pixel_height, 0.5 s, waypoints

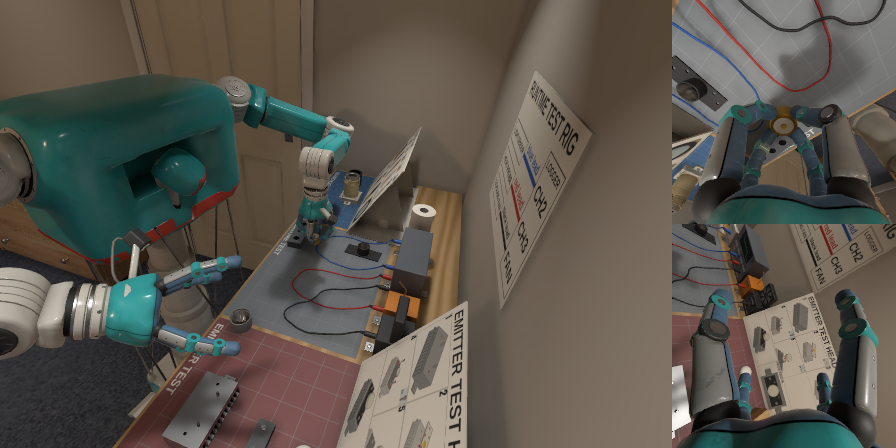R -135 353 293, 87 34 36, 42 -11 -90, 126, tips 0 -73 123, 72 0 123, 0 72 123, -72 0 123. L -28 540 703, 0 100 0, -27 0 -96, 25, tips 0 18 122, 19 0 122, 0 -20 122, -20 0 122. Base. Camera 664, 3 58 82, 100 -5 0

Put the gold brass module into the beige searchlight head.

R220307311500500500500 L336193144501477501485t500493497i489500495m500512495r512500495
